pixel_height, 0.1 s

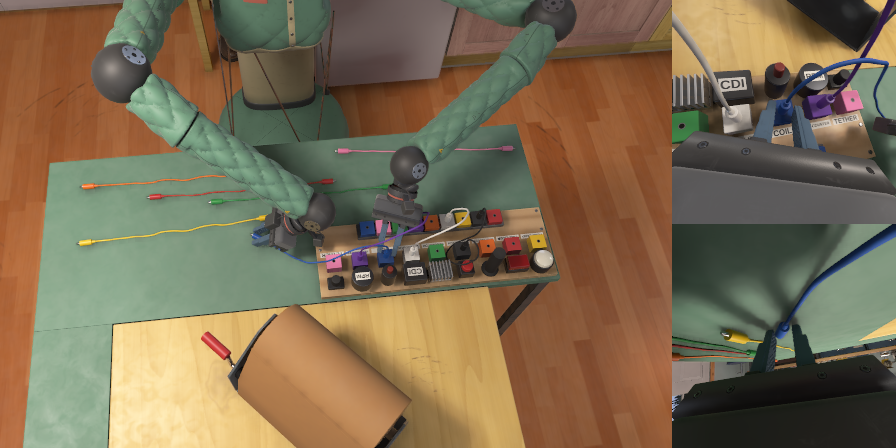R -158 1434 666, -69 72 3, -5 0 -100, 23. L 156 1386 615, -20 69 -70, -97 -3 25, 23. Base. Camera 1451, 2 90 44, 100 -2 0

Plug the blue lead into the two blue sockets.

R259236017500514502500 L387248064 B500500500
